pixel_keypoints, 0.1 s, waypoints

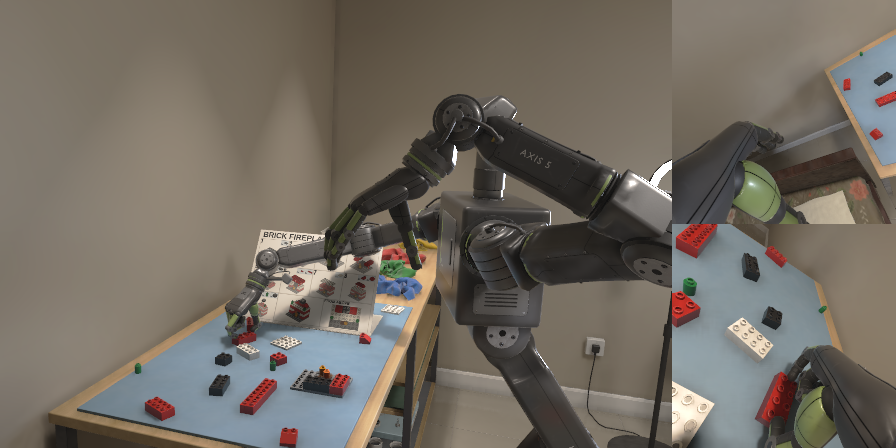R -261 319 1503, -2 98 18, -64 13 -75, 30, tips 16 16 108, 16 78 108, 7 44 69, -10 40 61, -21 39 55. L 55 52 755, -3 98 18, 100 3 -3, 96, tips 15 12 123, 21 -106 124, 4 -106 125, -13 -107 122, -28 -104 102. Base. Camera 1410, 3 -98 -18

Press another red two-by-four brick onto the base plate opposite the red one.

R407601499412659495403663502t500503499i500497500m500500496r500500498l500501498 L541428500578555500497551500 B499500500
